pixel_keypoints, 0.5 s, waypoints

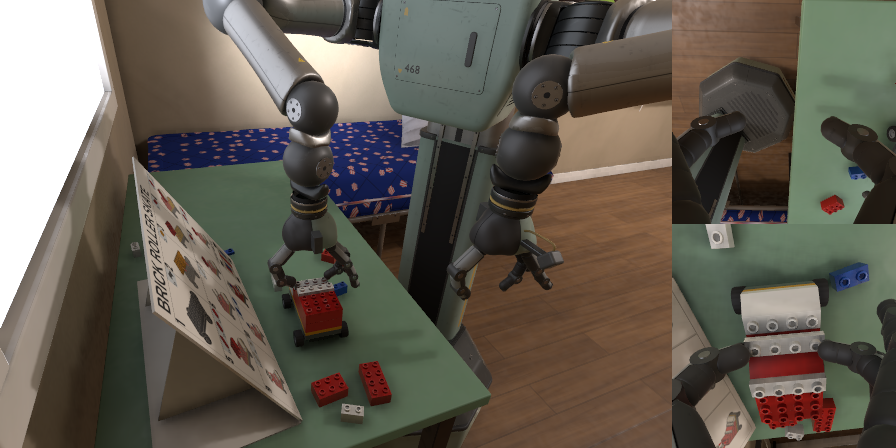R -47 104 724, -2 85 52, 95 -14 27, 51, tips 0 -36 131, 23 79 145, 0 33 131, -23 78 145. L 237 105 633, -5 86 51, -95 12 -29, 58, tips 0 39 136, 23 -100 131, 0 -37 137, -23 -102 129. Base. Camera 530, 5 -86 -50

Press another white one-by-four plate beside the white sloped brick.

R474503498459590502488581497t500515494i500500500m500479492r500500500 L666501500625603499668591501t500499500i500497497m500499500r500500500 B500500500
